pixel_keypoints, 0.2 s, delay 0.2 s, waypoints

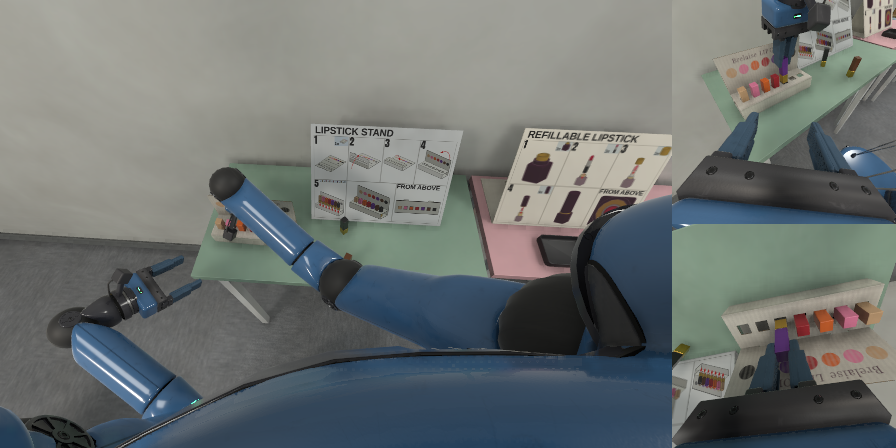R -221 -21 812, 3 27 96, -99 -9 6, 18. L -373 122 707, 59 -34 73, 68 70 -22, 69. Base. Camera 797, 0 -51 -86

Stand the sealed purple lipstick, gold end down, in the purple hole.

R410469508428490508418489507 L298609500361591499341552500 B500500500
